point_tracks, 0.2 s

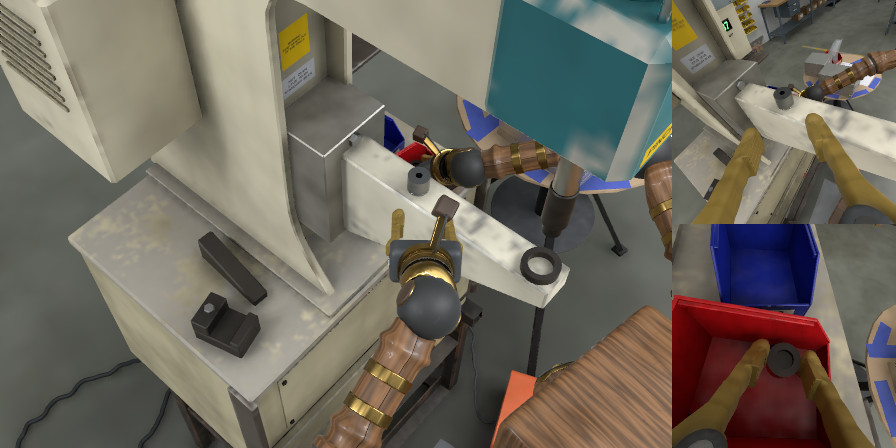R 169 -117 1700, -35 -7 93, 85 -44 29, 32. L 116 -1 1120, 5 -46 89, 100 2 -5, 46. Camera 1355, -3 -58 -81
0: (445.0, 166.3, 1.588)
1: (406.7, 171.2, 1.692)
2: (427.7, 160.5, 1.707)
10: (424.6, 266.9, 1.014)
11: (445.6, 222.4, 1.119)
12: (396.4, 221.7, 1.122)

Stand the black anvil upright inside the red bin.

0: (445.0, 165.8, 1.587)
1: (408.7, 169.8, 1.693)
2: (425.9, 161.1, 1.705)
10: (424.3, 266.6, 1.014)
11: (445.3, 222.2, 1.119)
12: (396.1, 221.4, 1.123)
